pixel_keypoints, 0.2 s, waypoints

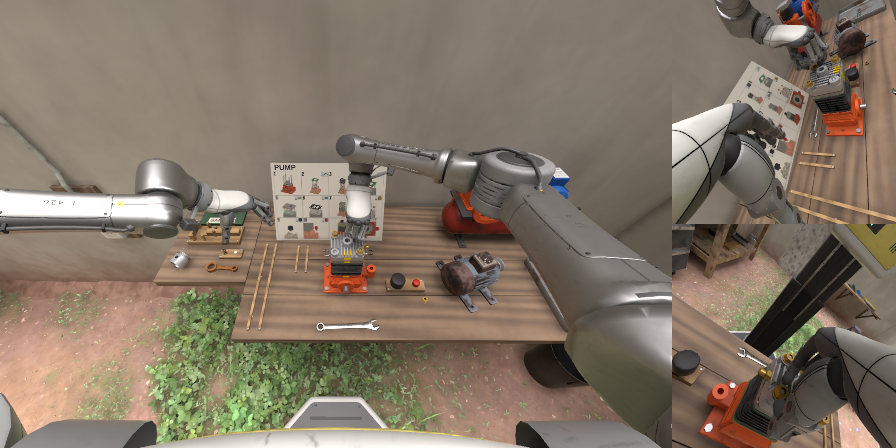R 66 29 724, -6 68 73, -8 72 -69, 11, tips 17 32 122, 18 71 124, 7 47 80, -11 44 71. L -234 18 650, 0 66 76, -79 47 -41, 104, tips 9 10 133, 25 -111 135, 7 -113 136, -11 -113 132. Base. Head 0 49. Camera 782, 0 -66 -75

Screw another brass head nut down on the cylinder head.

R527468499521509495522518503t500500500i500500500m500500500r500500500 L398459499392525502432494497t500499500i500499500m500500500r500500500 B500500500
